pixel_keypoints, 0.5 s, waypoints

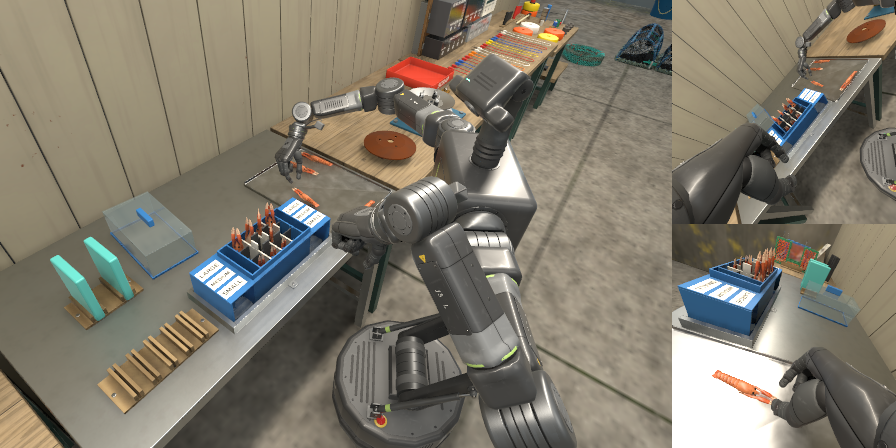R -146 -162 1393, 16 86 49, -71 45 -55, 9, tips 15 29 125, 15 64 126, 6 44 74, -10 40 66, -22 39 60. L 45 57 704, -7 73 68, 57 59 -57, 9, tips 15 -30 124, 16 -65 126, 6 -43 74, -10 -40 66, -21 -40 59. Base. Camera 1753, 7 -73 -68

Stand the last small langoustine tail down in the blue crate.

R447383512462428505454435501t500500500i500501500m500500500r500500500l500500500 L533469500530556498518537502t500500500i501500500m500500500r500499500l500500499 B500500500
